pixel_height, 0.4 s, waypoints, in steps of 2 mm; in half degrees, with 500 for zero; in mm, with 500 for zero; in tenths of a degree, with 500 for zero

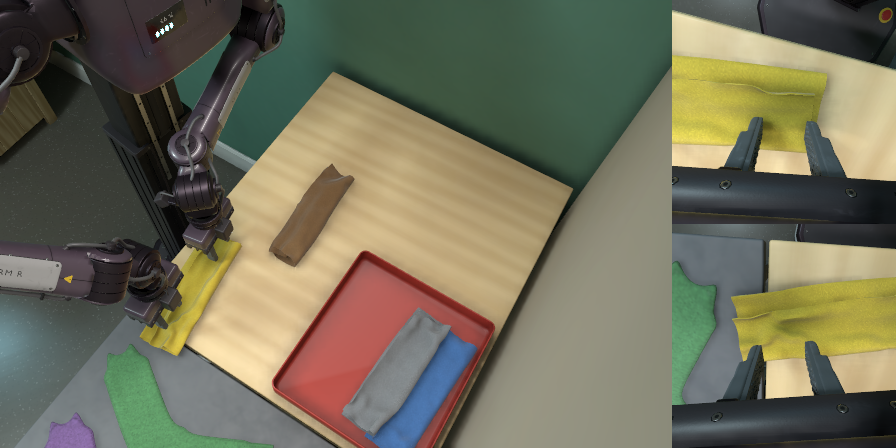R -298 1088 405, 4 100 -2, 40 1 92, 40. L -224 1127 566, 4 100 -2, 40 0 92, 40. Base. Camera 1957, 2 88 48, 100 -2 0

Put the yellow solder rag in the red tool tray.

R167311434 L218249408 B500500500
